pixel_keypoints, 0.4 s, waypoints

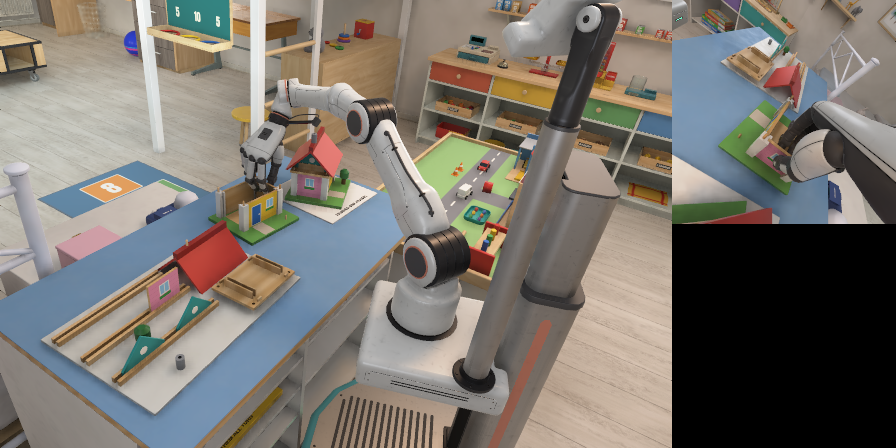R -213 -115 1523, -7 84 54, -55 42 -72, 1, tips 23 58 176, 30 82 177, 5 79 175, -14 57 94, -31 56 84. Base. Camera 819, 9 -84 -53

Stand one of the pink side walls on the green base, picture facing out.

R430387498435437501427443495t500491500i500508500m500509501r500500500l500500500 B500500500
